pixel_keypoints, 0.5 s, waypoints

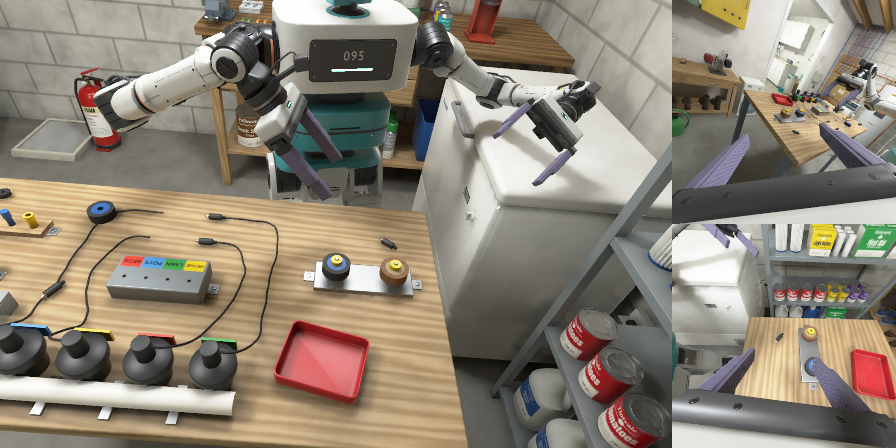R -13 -97 772, 57 64 52, -16 70 -69, 105. L 410 -150 903, -72 61 -33, -65 -76 -1, 128. Base. Camera 647, 7 -73 -68

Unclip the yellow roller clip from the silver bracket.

R461358505505416488478468504 L701369445646390468688454459 B500500500
